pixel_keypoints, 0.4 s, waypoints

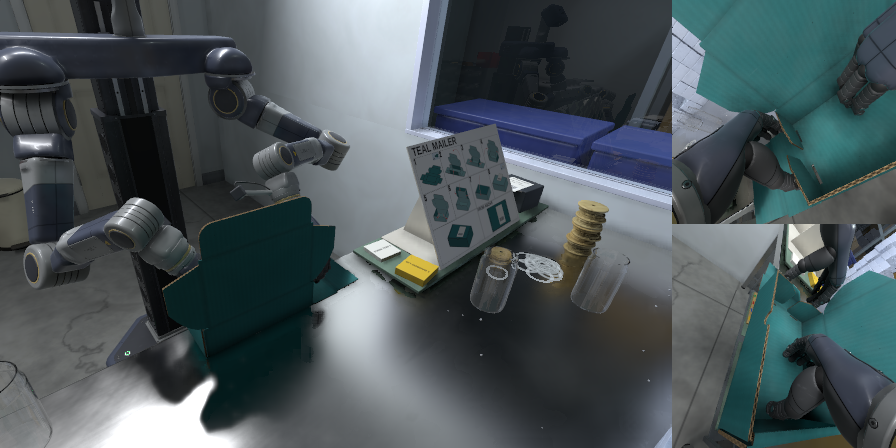R -221 173 714, 3 94 35, 93 -15 33, 75, tips 13 3 124, 20 93 125, 4 92 125, -13 93 121, -27 91 108. L -83 96 800, -4 87 48, -63 -40 66, 79, tips 13 -4 126, 21 -95 126, 4 -99 125, -12 -96 122, -28 -97 106. Base. Camera 1275, 5 -87 -49

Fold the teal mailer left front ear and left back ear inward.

R380556508363645509410630508t502499500i502499500m500500500r500500500l500503499 L442501465434560463455589472t502491500i500506500m500505500r500497500l500498499 B500500500
